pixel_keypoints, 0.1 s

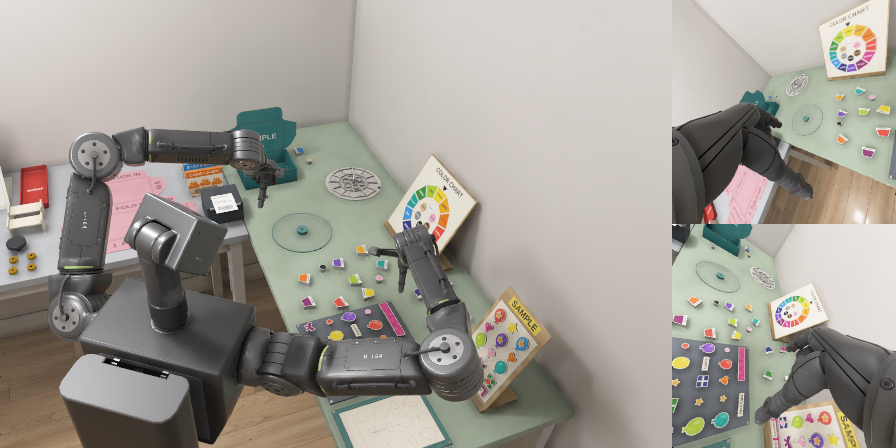R 160 116 1384, -5 77 63, 25 -60 76, 60, tips 13 -11 103, 13 88 104, 5 36 62, -9 33 56, -18 32 51. L -165 -77 1439, -5 77 63, -25 60 -76, 60, tips 13 11 103, 13 -88 104, 5 -37 63, -8 -34 57, -18 -32 53. Base. Camera 1265, 5 -77 -64

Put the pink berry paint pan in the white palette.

R574515500564588502570557498t500500500i500501500m501500501r500500500l500501499 L430388500425466498437437502t500500500i500499500m500500500r500500499l501500498 B500500500
